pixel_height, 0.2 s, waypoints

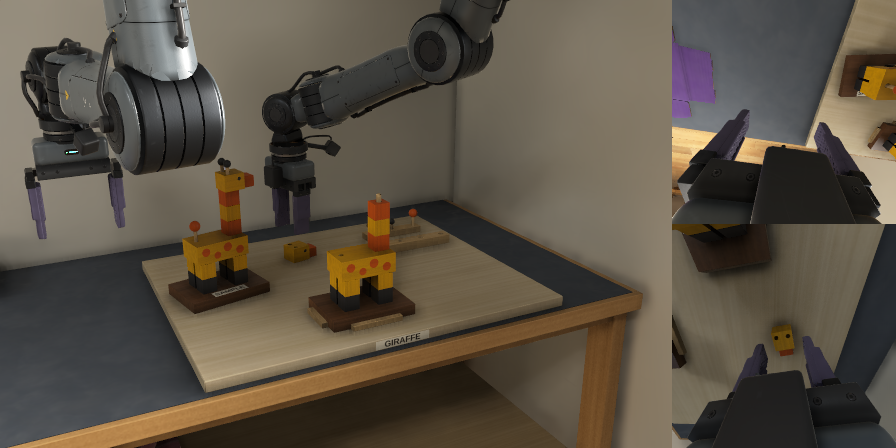R -92 432 1265, 0 100 -1, -61 0 79, 52. L -368 321 961, 0 100 0, 92 0 40, 94. Base. Camera 522, -1 33 95, 100 2 0

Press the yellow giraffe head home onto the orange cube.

R292222090500500500500 L082222200500500500500 B500499501
